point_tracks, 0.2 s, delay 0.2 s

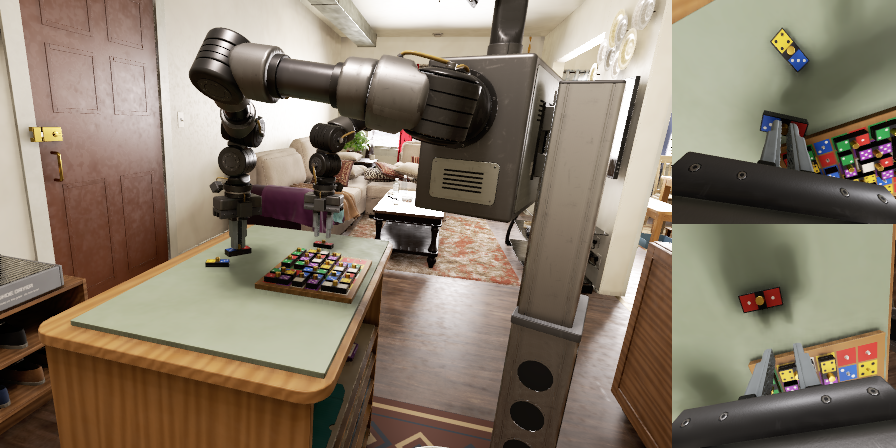R -41 27 1207, -4 97 25, 95 11 -28, 26. L -248 48 1003, -6 97 25, 77 -12 63, 9. Base. Camera 413, 5 -97 -25
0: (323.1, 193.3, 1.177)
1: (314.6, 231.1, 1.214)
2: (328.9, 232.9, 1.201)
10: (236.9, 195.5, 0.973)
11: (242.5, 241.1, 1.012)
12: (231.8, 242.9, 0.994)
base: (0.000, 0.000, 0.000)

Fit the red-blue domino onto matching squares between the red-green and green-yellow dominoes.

0: (324.3, 192.8, 1.243)
1: (316.2, 228.6, 1.280)
2: (329.6, 230.4, 1.266)
10: (279.7, 199.0, 0.984)
11: (283.2, 245.2, 1.014)
12: (275.3, 244.7, 1.015)
